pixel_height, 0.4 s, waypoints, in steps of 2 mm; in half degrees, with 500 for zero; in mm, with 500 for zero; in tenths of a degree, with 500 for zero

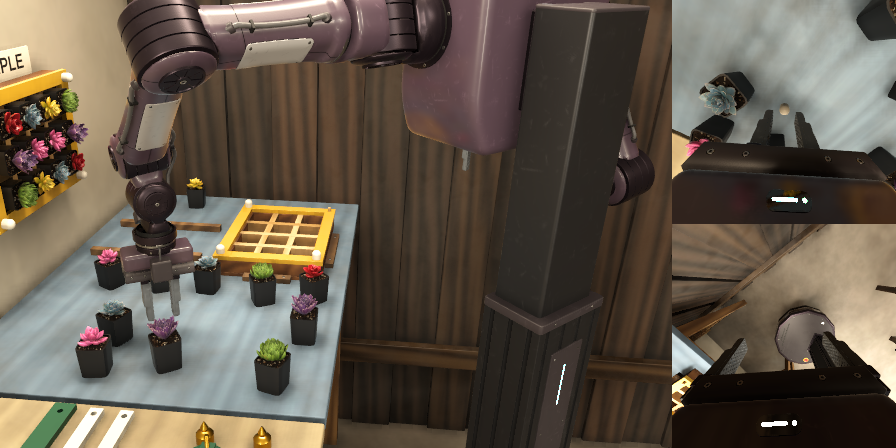R 371 438 1355, 0 100 1, 84 0 -55, 110. L -286 556 900, 0 100 0, 91 0 42, 31. Base. Camera 1411, 1 40 92, 100 -2 0

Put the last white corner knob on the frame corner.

R489169486500500500500 L161311427500500500500 B500500500
